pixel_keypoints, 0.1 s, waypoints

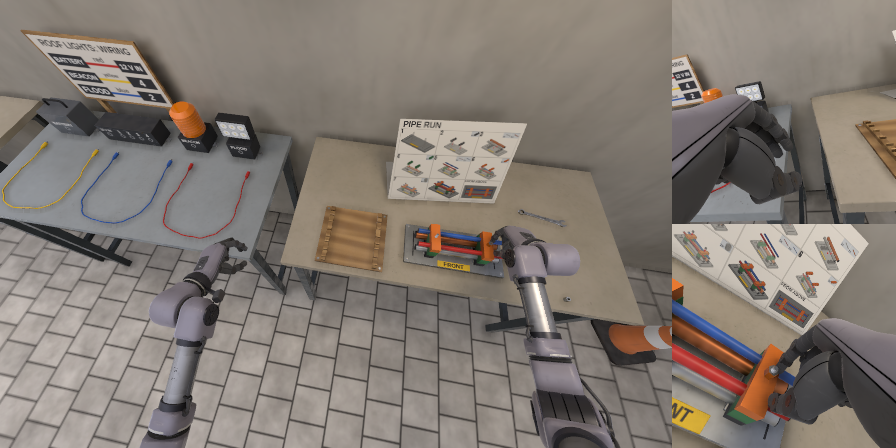R 514 75 808, 0 45 89, 22 -87 44, 12, tips 15 30 124, 23 70 127, 5 43 74, -11 40 66, -27 38 60. L -274 94 738, 41 8 91, 15 98 -15, 26, tips 15 -26 124, 22 -67 125, 5 -68 125, -11 -40 66, -27 -37 60. Base. Head 0 63. Camera 853, 0 -46 -89

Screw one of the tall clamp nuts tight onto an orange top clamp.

R683505509659534510658525505t500500501i498489497m500500499r500500500l500500499 L370550500407561499405533501t500501500i500500500r500500499l500500500 B500500500 E498500
